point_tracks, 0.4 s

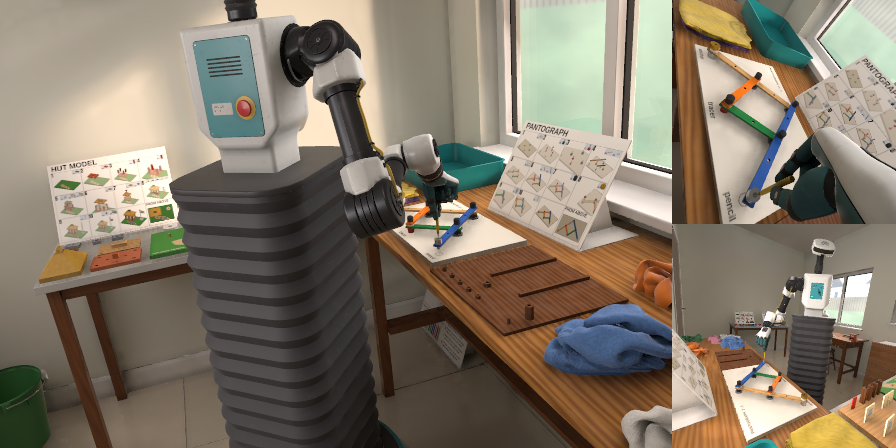R 263 -28 1477, 13 92 37, 50 -38 78, 0, tips 15 37 125, 16 54 126, 6 45 65, -10 42 58, -22 41 52. Base. Camera 634, -12 -93 -34
0: (433.0, 168.0, 1.434)
1: (434.8, 213.6, 1.470)
2: (437.5, 210.8, 1.485)
3: (0.015, 0.037, 0.125)
4: (0.016, 0.054, 0.126)
5: (0.006, 0.045, 0.065)
6: (-0.010, 0.042, 0.058)
7: (-0.022, 0.041, 0.052)
base: (0.000, 0.000, 0.000)

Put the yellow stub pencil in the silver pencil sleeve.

0: (433.1, 175.5, 1.441)
1: (434.9, 220.7, 1.477)
2: (437.7, 217.8, 1.493)
3: (0.016, 0.044, 0.122)
4: (0.017, 0.047, 0.123)
6: (-0.011, 0.042, 0.057)
7: (-0.021, 0.041, 0.052)
